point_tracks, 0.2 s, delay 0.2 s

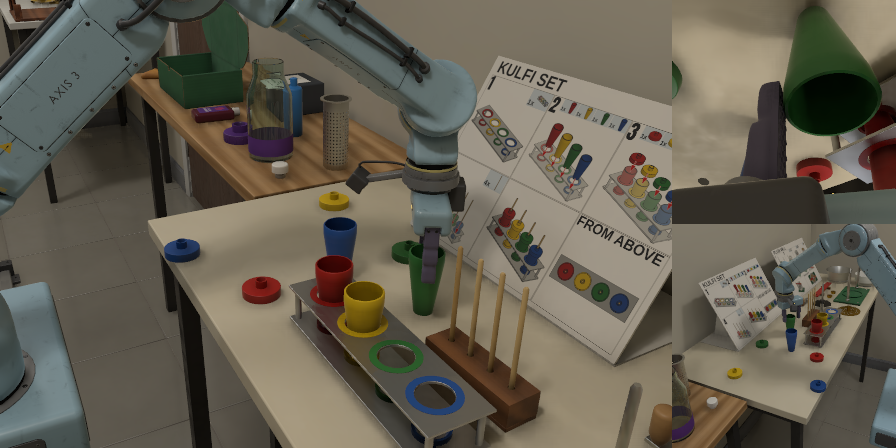R 116 31 886, -1 90 44, -6 43 -90, 60. Camera 496, 1 -90 -44
0: (430.7, 159.5, 0.834)
1: (422.7, 232.8, 0.922)
2: (426.5, 261.7, 0.850)

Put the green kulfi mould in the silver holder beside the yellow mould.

0: (430.7, 159.6, 0.834)
1: (423.1, 235.8, 0.914)
2: (426.0, 258.3, 0.858)
